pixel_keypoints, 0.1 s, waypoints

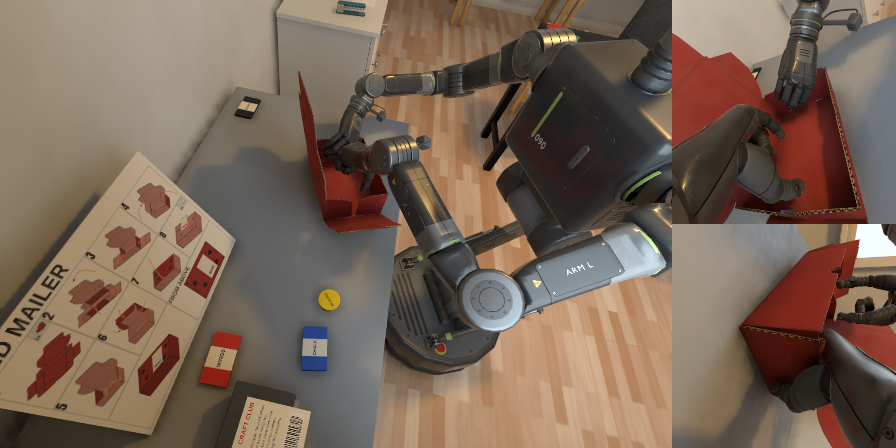R -21 -213 1001, -77 49 41, 22 80 -55, 6, tips 16 37 123, 21 58 125, 4 57 125, -13 56 121, -28 57 109. L 48 -121 851, -13 50 86, 50 78 -38, 41, tips 15 -9 124, 15 -85 125, 7 -44 74, -10 -40 66, -21 -39 60. Base. Camera 1503, 10 -55 -83

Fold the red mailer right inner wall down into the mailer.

R524362511491394506493400511t503525489i499488496m500494497r500498499l500501500 L523398558522459548509431551t500500500i500500500m500500500r500500499l500500500 B500500500
